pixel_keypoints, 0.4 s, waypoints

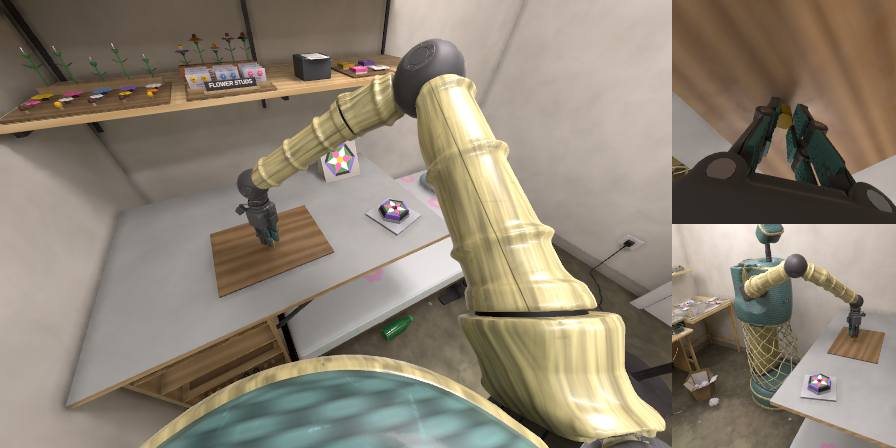R -236 52 796, -1 71 70, 44 -63 65, 19. Base. Head -10 44. Camera 653, 0 -72 -70

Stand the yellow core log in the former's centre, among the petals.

R423468459428512468433504460 B500500500
